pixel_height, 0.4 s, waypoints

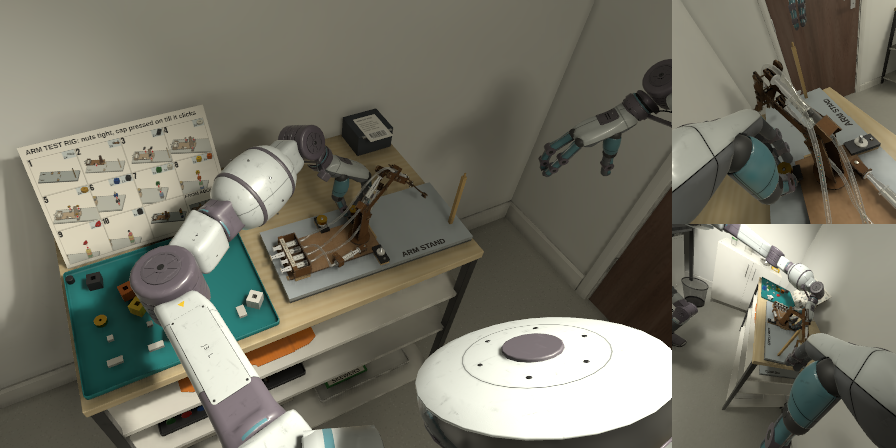R 604 791 902, -1 100 0, -100 -1 -1, 119, tips 21 -14 152, 30 130 154, 6 130 155. L 79 953 912, 9 98 -16, -86 0 -51, 16, tips 25 -37 153, 34 -74 153, 8 -73 152. Base. Camera 1015, 3 75 67, 100 -4 0

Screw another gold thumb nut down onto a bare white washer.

R576168222500500500500t500500500i500500500m500500500 L353205062500523499501t500500500i500498500m500500499 B500500500
